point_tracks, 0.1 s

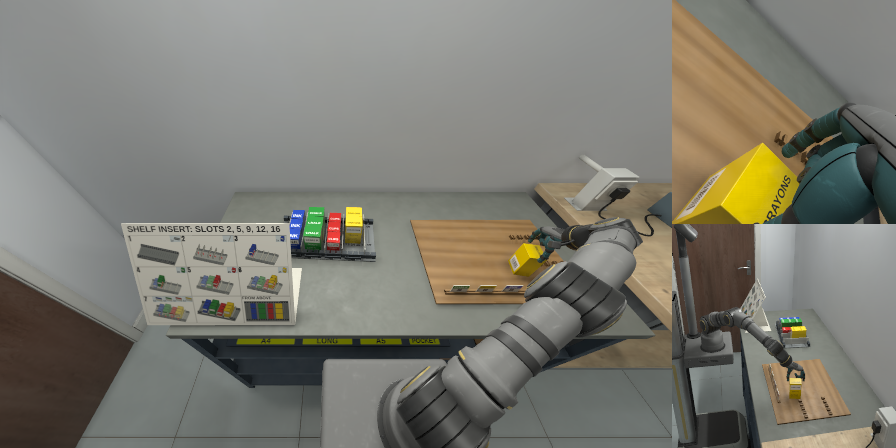R 617 78 720, 0 69 72, 19 -71 68, 43, tips 12 1 105, 13 78 105, 6 37 62. Base. Head 0 46. Camera 683, 0 -70 -72
0: (562.3, 221.1, 0.634)
1: (539.1, 256.5, 0.699)
2: (531.0, 240.5, 0.742)
3: (0.012, 0.001, 0.105)
4: (0.013, 0.078, 0.105)
5: (0.006, 0.037, 0.062)
base: (0.000, 0.000, 0.000)
head: (0.000, 0.801)

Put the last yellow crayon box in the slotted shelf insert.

0: (559.6, 224.0, 0.642)
1: (536.9, 258.8, 0.707)
2: (529.1, 242.8, 0.750)
3: (0.013, 0.001, 0.105)
4: (0.013, 0.077, 0.105)
